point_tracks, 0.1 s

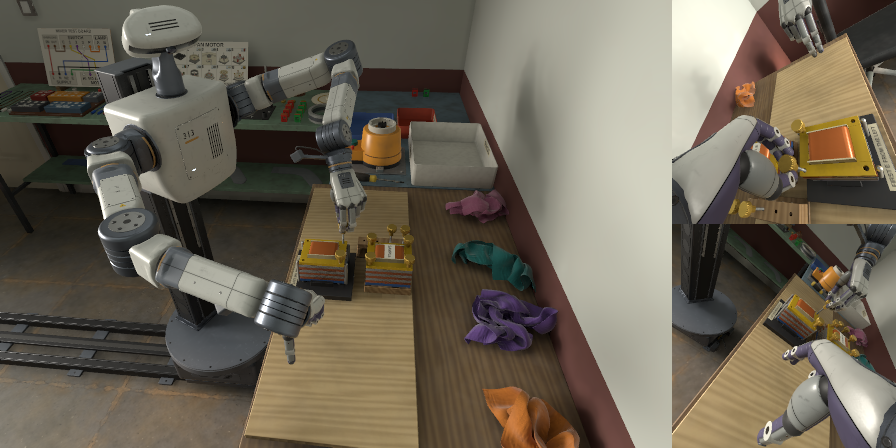R -78 215 813, 2 79 61, 11 -61 78, 96, tips 15 -10 123, 24 103 125, 6 105 125, -10 40 66, -21 39 60. L 18 1 1053, 2 80 60, -32 -57 76, 18, tips 15 -30 124, 24 -63 125, 6 -63 125, -10 -43 56, -22 -42 51. Base. Camera 807, -2 -79 -61
0: (290.7, 289.6, 0.740)
1: (290.0, 356.8, 0.768)
2: (300.9, 308.7, 0.859)
3: (0.015, -0.010, 0.123)
4: (0.024, 0.103, 0.125)
5: (0.006, 0.105, 0.125)
6: (-0.010, 0.040, 0.066)
7: (-0.021, 0.039, 0.060)
10: (341.6, 183.2, 0.980)
11: (339.6, 219.1, 1.067)
12: (344.5, 227.5, 1.038)
13: (0.015, -0.030, 0.124)
14: (0.024, -0.063, 0.125)
15: (0.006, -0.063, 0.125)
16: (-0.010, -0.043, 0.056)
17: (-0.022, -0.042, 0.051)
base: (0.000, 0.000, 0.000)

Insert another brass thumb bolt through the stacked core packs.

0: (290.4, 289.5, 0.740)
1: (289.8, 356.8, 0.768)
2: (300.7, 308.7, 0.859)
4: (0.024, 0.104, 0.125)
5: (0.006, 0.104, 0.125)
10: (341.2, 185.1, 0.983)
11: (340.2, 222.3, 1.064)
12: (343.2, 227.5, 1.046)
13: (0.015, -0.050, 0.117)
14: (0.022, -0.053, 0.122)
15: (0.005, -0.053, 0.121)
base: (0.000, 0.000, 0.001)
